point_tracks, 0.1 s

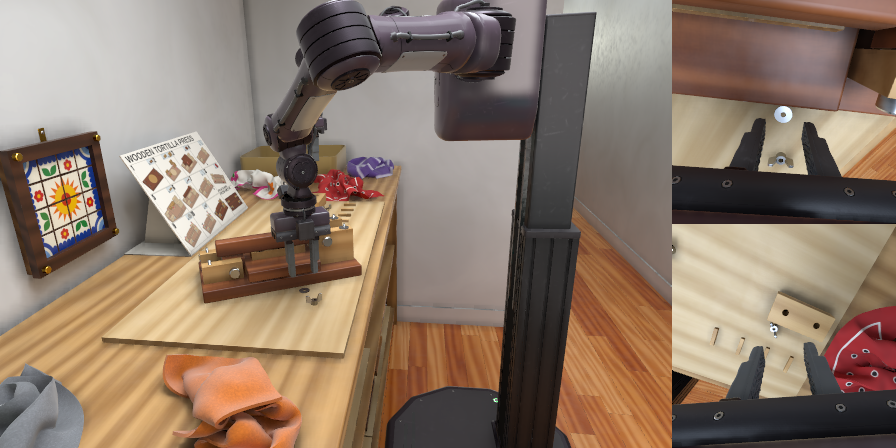R -70 -211 1467, 4 95 32, -32 -29 90, 38. L -67 91 971, 4 95 32, 94 -14 31, 36. Base. Camera 1279, -4 -95 -32
0: (310.0, 115.6, 1.429)
1: (315.0, 156.6, 1.441)
2: (309.8, 153.6, 1.494)
10: (298.6, 211.5, 0.933)
11: (315.2, 265.0, 0.980)
12: (289.0, 269.7, 0.962)
base: (0.000, 0.000, 0.000)

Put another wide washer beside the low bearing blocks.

0: (310.1, 115.6, 1.429)
1: (315.0, 156.6, 1.441)
2: (309.8, 153.5, 1.494)
10: (299.1, 219.7, 0.937)
11: (315.7, 272.5, 0.984)
12: (289.6, 277.3, 0.966)
